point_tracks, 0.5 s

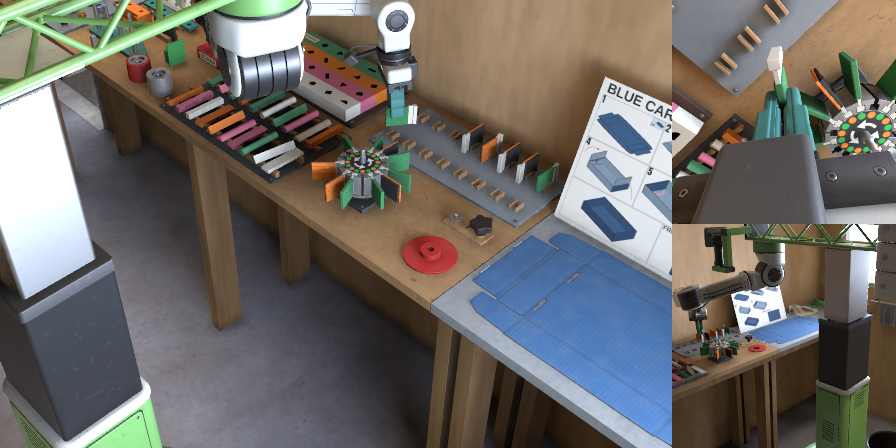R 126 -240 1855, 8 76 65, 20 62 -76, 7. Base. Camera 1161, -1 -76 -65
0: (393.1, 58.9, 1.778)
1: (393.5, 105.7, 1.865)
2: (396.6, 112.4, 1.845)
base: (0.000, 0.000, 0.000)

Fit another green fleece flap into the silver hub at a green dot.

0: (336.3, 74.3, 1.737)
1: (339.3, 124.1, 1.818)
2: (336.3, 129.1, 1.803)
